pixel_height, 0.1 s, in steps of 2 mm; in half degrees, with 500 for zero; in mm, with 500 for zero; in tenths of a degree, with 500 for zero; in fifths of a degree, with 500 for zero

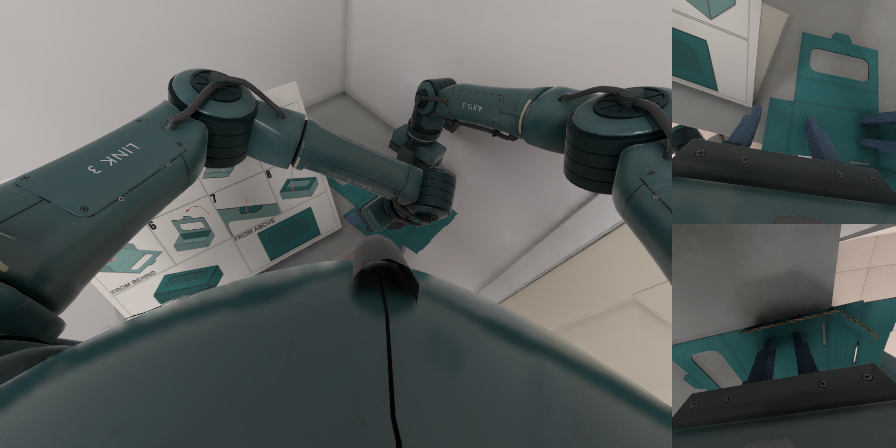R 164 516 462, -10 99 -10, 68 0 -73, 26. L 60 490 354, -38 81 45, 76 0 65, 60. Base. Head 7 57. Camera 1330, 0 84 55, 100 0 0

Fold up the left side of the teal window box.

R402183403499500500501 L361213414500493500500
